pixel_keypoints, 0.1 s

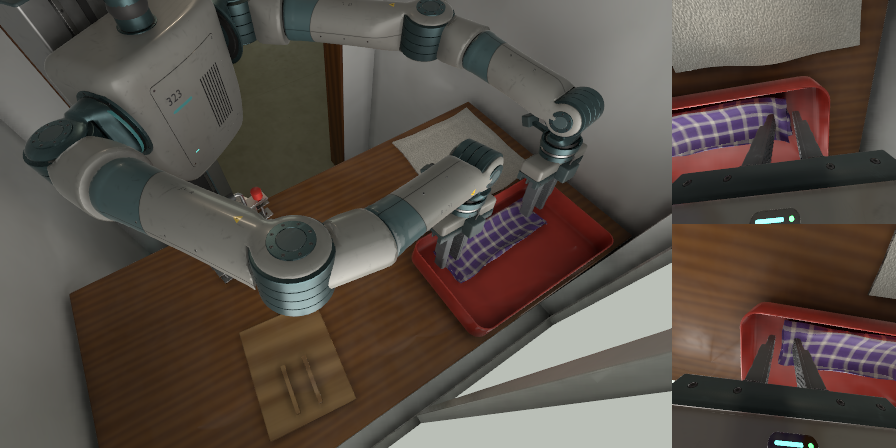R 245 73 757, 8 65 76, 86 -43 28, 30. L 465 -41 818, 16 61 77, 86 -47 20, 30. Base. Camera 1527, -3 -52 -86

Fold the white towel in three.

R624479450601547449618532454 L720397455713447460697463464 B500500500
